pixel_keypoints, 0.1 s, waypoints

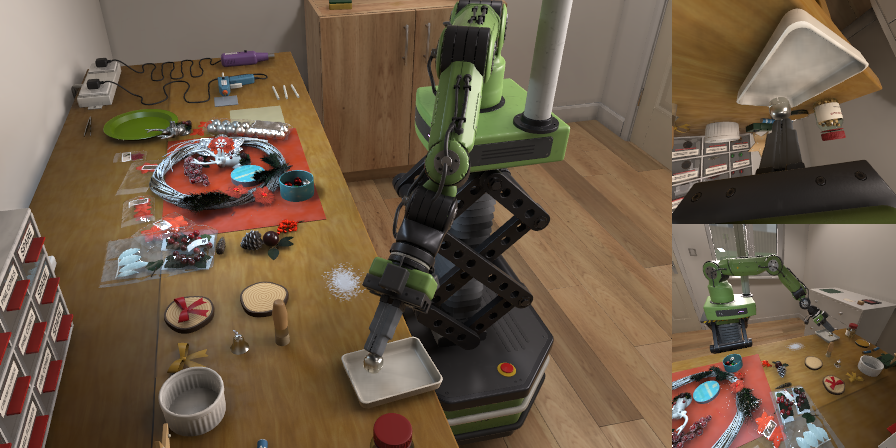R 58 177 873, -40 89 -22, 86 28 -44, 0. Camera 708, -2 -83 -56

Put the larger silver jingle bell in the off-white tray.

R568579508529685510544694508
